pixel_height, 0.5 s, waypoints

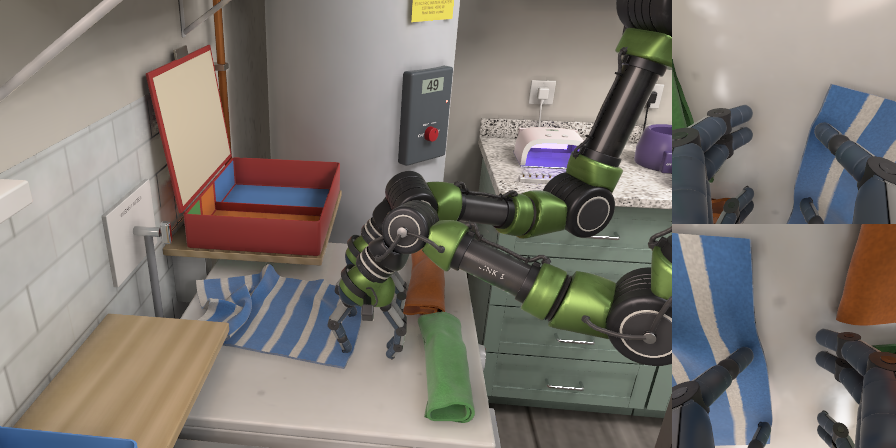R 74 608 927, 6 100 -1, 99 -6 -13, 58, tips 0 -38 145, 12 37 147, -12 37 147. L 62 607 817, 6 100 0, -99 6 13, 58, tips 0 38 145, 12 -37 147, -12 -37 147. Base. Camera 628, 0 42 91, 100 -1 0

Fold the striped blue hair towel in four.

R368300033500499500492t500504500i500495500m500495500 L362338034500501500491t500495500i500505500m500505500 B500500500
